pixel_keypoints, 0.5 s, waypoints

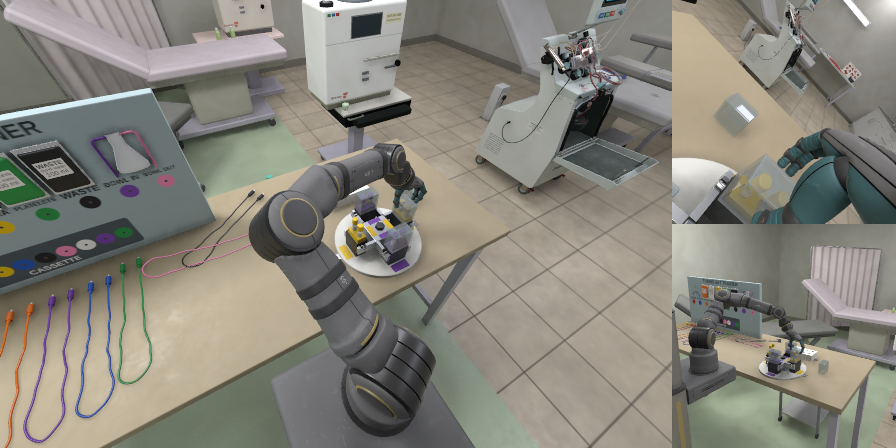R 201 -65 771, -1 65 76, 90 -33 29, 48, tips 13 9 104, 18 70 105, 4 70 105. Base. Camera 672, 0 -66 -76

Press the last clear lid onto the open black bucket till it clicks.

R585384521567440520583432517t500501500i500501500m500500500 B500500500
